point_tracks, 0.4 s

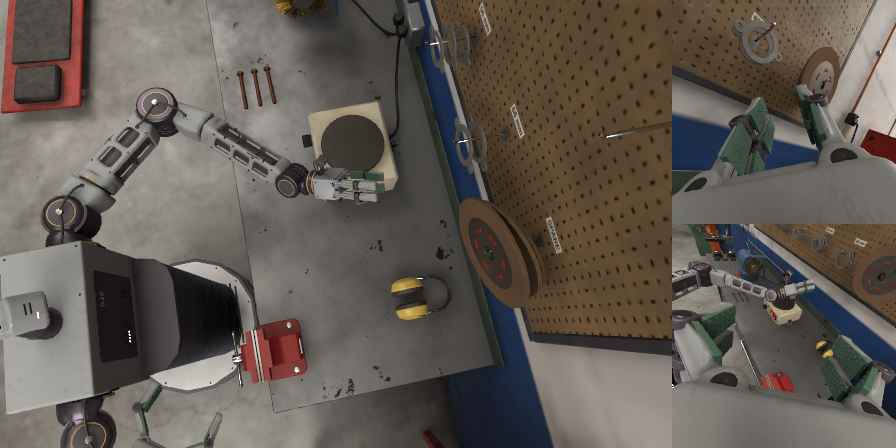R -267 321 806, 37 -73 57, 90 44 -1, 112. L 93 -92 1088, 90 10 -42, -41 48 -78, 40. Camera 1424, 0 -22 -98
0: (148.2, 468.5, 0.737)
1: (156.1, 383.1, 0.806)
2: (220.8, 415.5, 0.805)
10: (328.9, 182.3, 1.138)
11: (368.4, 190.6, 1.065)
12: (376.9, 180.6, 1.112)

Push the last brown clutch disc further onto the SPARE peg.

0: (156.3, 468.7, 0.726)
1: (163.9, 385.6, 0.780)
2: (213.4, 403.1, 0.790)
10: (328.9, 182.4, 1.138)
11: (368.3, 190.8, 1.065)
12: (376.9, 180.7, 1.111)
